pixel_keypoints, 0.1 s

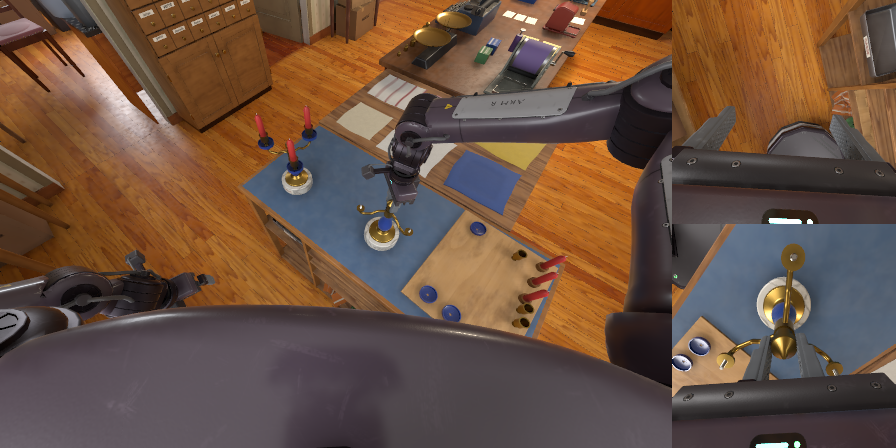R 160 -58 688, 0 48 88, -17 -86 48, 27. L -377 173 610, -16 23 96, 86 -44 25, 110. Base. Camera 1540, 0 -48 -88

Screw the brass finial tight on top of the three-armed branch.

R564427499553476504556460496 L326604500377581500325620500 B500500500
